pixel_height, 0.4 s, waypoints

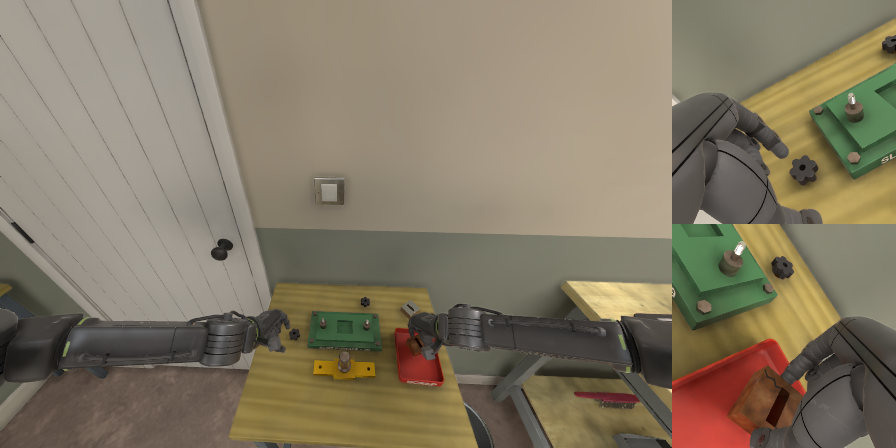R 213 613 315, 3 99 -10, -33 10 94, 22, tips 12 15 104, 12 61 105, 6 38 53, -8 35 47, -18 35 42. L -129 575 310, 31 95 -1, -4 0 -100, 30, tips 13 -10 104, 13 -68 105, 6 -37 63, -8 -34 55, -18 -33 50. Base. Camera 672, 0 59 81, 100 0 0

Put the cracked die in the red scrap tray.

R416344046500500500485t501520495i503481495m500500500r500499501l500500500 L283336096500500500501t500500500i500500500m500500499r500500499l500500500 B500500500
